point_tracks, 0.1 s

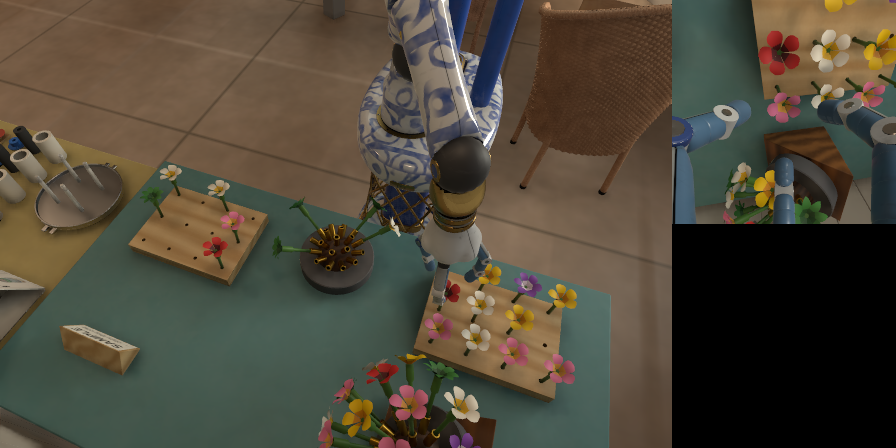R 191 94 732, 12 68 72, 57 55 -61, 62, tips 0 -39 146, 34 20 147, -34 20 147. Base. Camera 867, -1 -59 -81
0: (451.2, 231.2, 0.646)
1: (429.0, 263.4, 0.758)
2: (463.7, 293.1, 0.707)
3: (0.000, -0.039, 0.146)
4: (0.034, 0.020, 0.147)
5: (-0.034, 0.020, 0.147)
base: (0.000, 0.000, 0.000)

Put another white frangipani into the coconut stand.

0: (477.4, 260.9, 0.643)
1: (446.3, 285.6, 0.756)
2: (483.4, 317.3, 0.712)
